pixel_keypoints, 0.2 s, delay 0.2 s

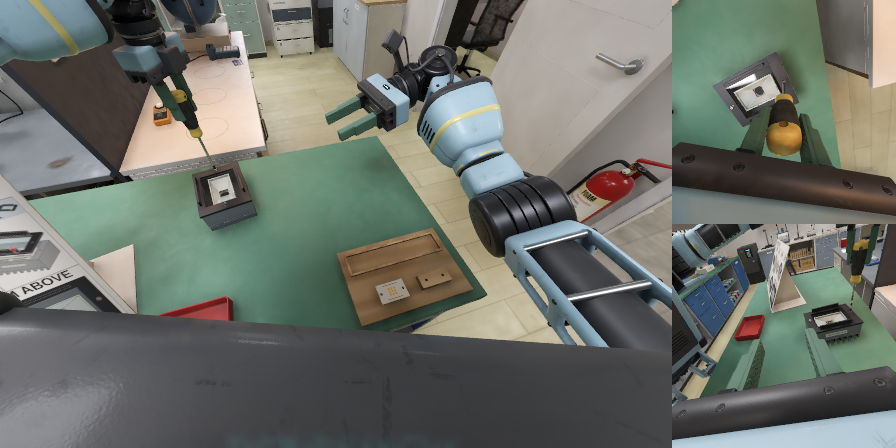R 4 -190 430, -88 47 -2, -41 -75 52, 50. L -330 -249 488, 0 59 81, 22 -79 57, 33. Base. Head 4 55. Camera 489, 0 -58 -82

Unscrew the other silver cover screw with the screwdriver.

R556308502509366501494338501 L310221497349322478347329516 B500500500 E500499
